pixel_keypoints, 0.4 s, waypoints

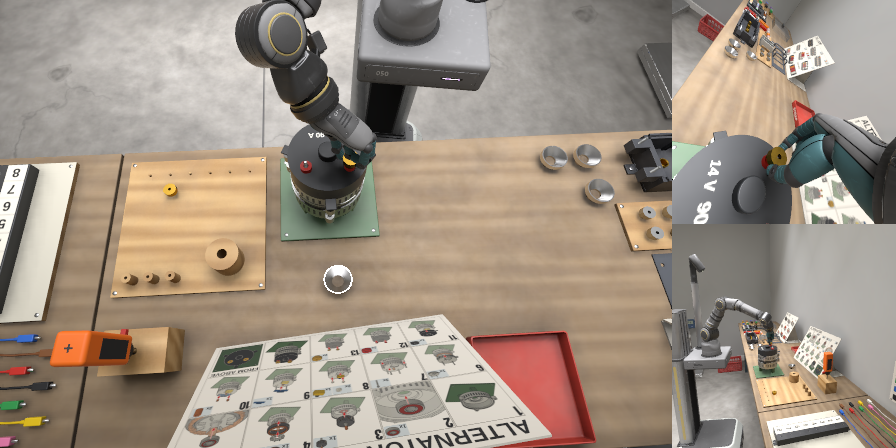R 23 -102 553, -2 34 94, 87 47 -15, 11, tips 12 23 104, 13 57 105, 5 37 60. Base. Camera 674, 1 -35 -94

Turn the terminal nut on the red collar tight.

R519327500512393502515408499t502507499i501493498m500500496 B500500500
